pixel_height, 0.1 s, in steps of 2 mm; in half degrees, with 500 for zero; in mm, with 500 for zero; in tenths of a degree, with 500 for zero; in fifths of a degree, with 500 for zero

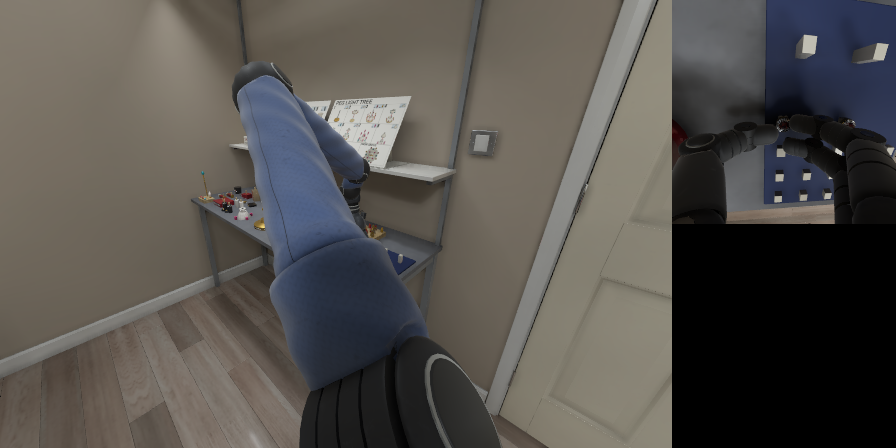R 73 510 909, 8 99 -7, 71 -10 -70, 8, tips 0 -18 159, 15 15 161, -15 9 160. Base. Head -72 22. Camera 1283, 0 39 92, 100 0 0

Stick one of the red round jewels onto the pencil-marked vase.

R353251389500499501492t500502499i500497499m500500500 B500500500 E500500
